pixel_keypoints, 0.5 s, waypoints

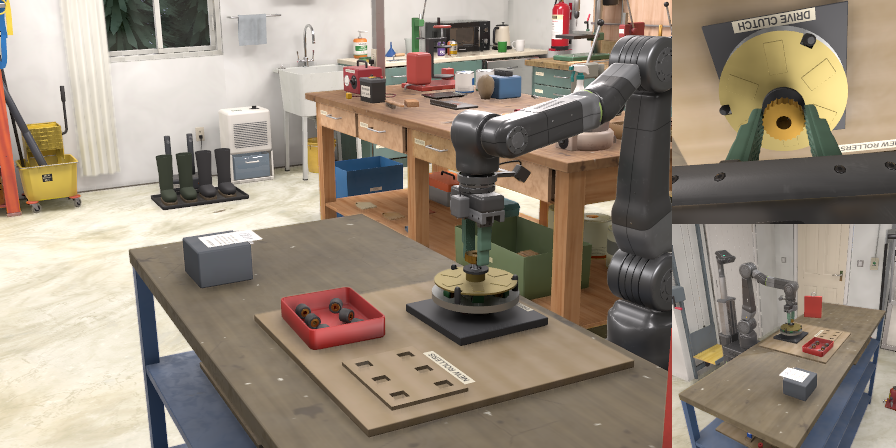R 254 56 1557, 3 96 27, 37 24 -90, 39. Base. Camera 1705, -3 -96 -27

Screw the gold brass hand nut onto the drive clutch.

R639452501634542499643553503 B500500500
